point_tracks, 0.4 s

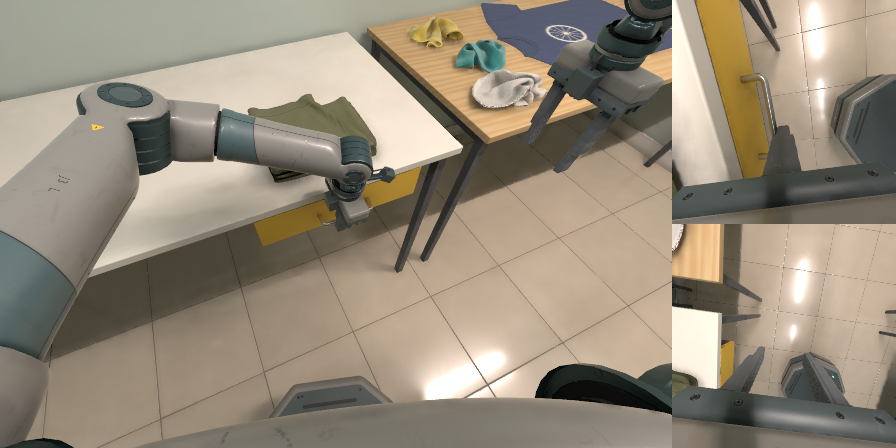R 391 -136 561, 0 57 82, 39 75 -53, 70. L 13 4 776, -6 46 89, 39 83 -40, 0. Base. Head -7 55. Camera 1355, 0 -57 -82
0: (589.5, 89.6, 0.462)
1: (527.4, 135.5, 0.585)
2: (564.4, 165.9, 0.537)
10: (344.3, 199.9, 0.670)
11: (341.5, 227.6, 0.772)
12: (338.5, 221.2, 0.780)
base: (0.000, 0.000, 0.000)
head: (-0.121, 0.959)

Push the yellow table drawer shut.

0: (588.2, 89.6, 0.464)
1: (526.6, 135.4, 0.587)
2: (563.5, 165.6, 0.538)
10: (344.7, 200.0, 0.670)
11: (341.8, 227.3, 0.773)
12: (338.7, 220.9, 0.781)
